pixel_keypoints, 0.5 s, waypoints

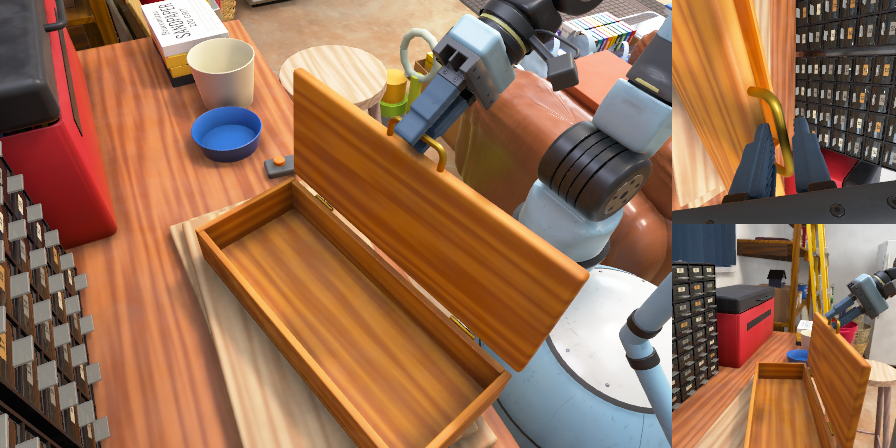R 88 -99 552, -65 74 20, -48 -19 -85, 20. Camera 671, 1 -65 -76

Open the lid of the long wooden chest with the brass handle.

R672195510601335511587313514
